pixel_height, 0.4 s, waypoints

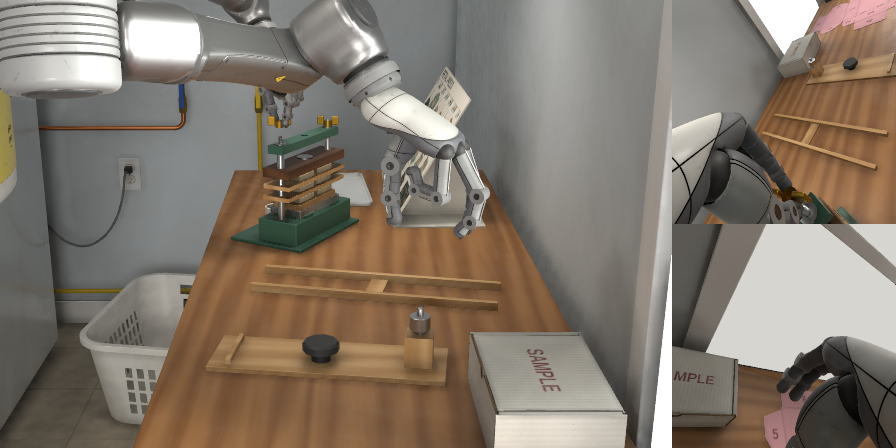R 104 336 1071, 0 100 0, 87 0 -50, 66, tips 12 10 134, 26 92 136, 7 92 135, -11 44 71. L -106 386 1845, 1 100 0, -70 1 72, 4, tips 16 -38 134, 17 -66 135, 7 -49 68, -11 -46 60. Base. Camera 639, 0 31 95, 100 0 0

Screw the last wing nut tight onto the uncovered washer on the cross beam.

R430217301500500500501t500500500m500500500r500500500 L279124240500499501496t500495498i501506498m500500501r500500502 B500500500
